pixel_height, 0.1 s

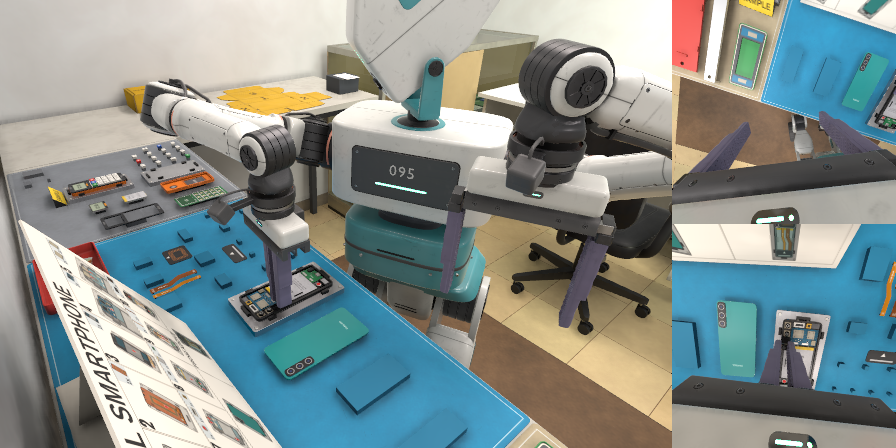R -91 471 544, 1 100 0, -57 0 82, 11. L 208 342 396, 0 100 0, -90 0 43, 128. Base. Camera 514, 0 52 86, 100 0 0

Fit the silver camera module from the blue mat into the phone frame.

R276295043500495500498 L503295171 B500500500
